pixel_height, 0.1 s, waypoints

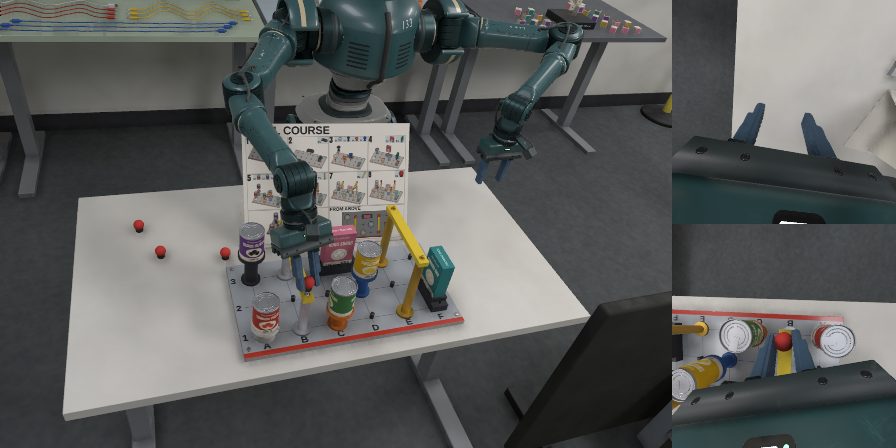R 42 775 722, 22 91 -34, -85 0 -53, 22. L 515 794 1174, 0 100 1, -95 0 -31, 52. Base. Camera 934, 8 65 76, 99 -12 0

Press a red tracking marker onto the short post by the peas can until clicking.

R307281156500500500478 L488177139499500499500 B500501500
